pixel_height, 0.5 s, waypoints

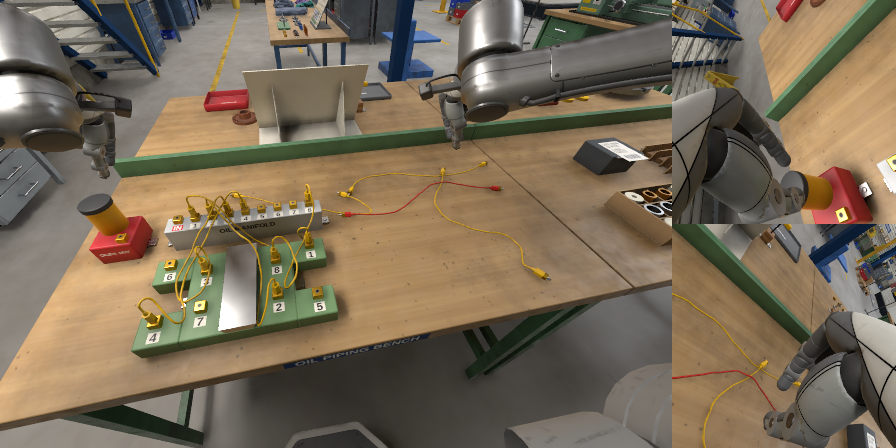R 256 284 535, 30 95 0, 2 -1 100, 13, tips 15 30 134, 17 71 136, 7 47 80, -11 44 72. L -433 282 428, -29 95 -10, 33 0 -95, 13, tips 15 -30 134, 17 -71 135, 7 -47 80, -11 -43 71. Base. Head -9 46. Camera 536, 0 72 69, 100 0 0

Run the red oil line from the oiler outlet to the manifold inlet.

R456137244499502494503t500498500i500502500m500500500r500500500 L118161251499504506503t500502500i500498500m500500500r500501500 B500500500
